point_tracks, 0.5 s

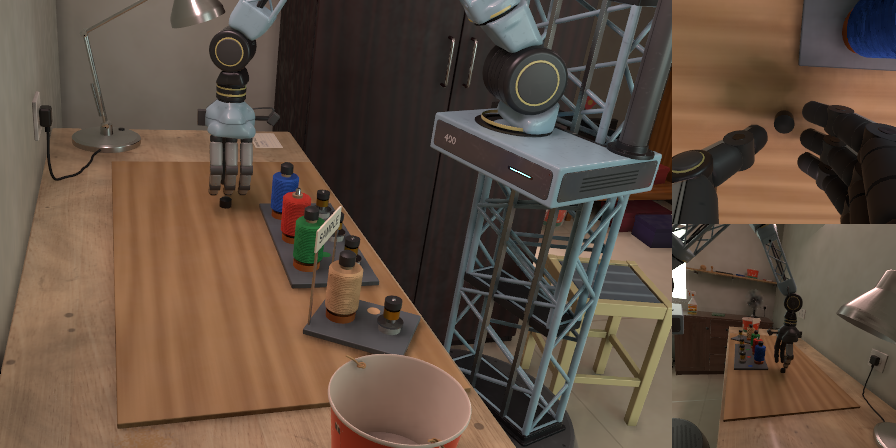R -230 -92 1498, -11 91 41, 25 43 -87, 33, tips 0 -29 176, 30 26 178, 0 27 178, -30 27 178. Camera 623, 11 -91 -41
0: (228.5, 124.6, 1.448)
1: (224.3, 174.8, 1.521)
2: (227.4, 184.1, 1.475)
3: (0.000, -0.029, 0.176)
4: (0.030, 0.026, 0.178)
5: (0.000, 0.027, 0.178)
6: (-0.030, 0.027, 0.178)

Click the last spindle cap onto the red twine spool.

0: (228.5, 129.0, 1.452)
1: (224.0, 178.7, 1.525)
2: (227.1, 188.2, 1.478)
4: (0.030, 0.027, 0.178)
6: (-0.030, 0.026, 0.177)
